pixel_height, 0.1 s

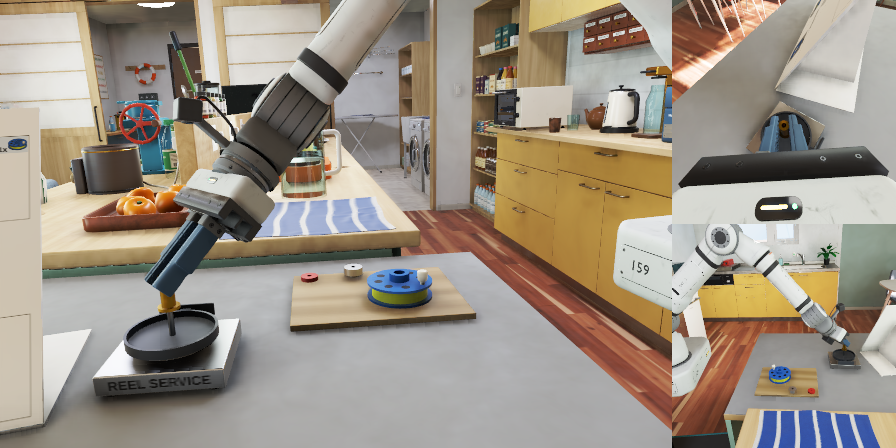R -178 160 451, -57 68 -47, -64 0 77, 13. Base. Camera 255, -1 24 97, 100 5 0

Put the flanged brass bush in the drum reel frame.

R164284089501500499487 B500500500
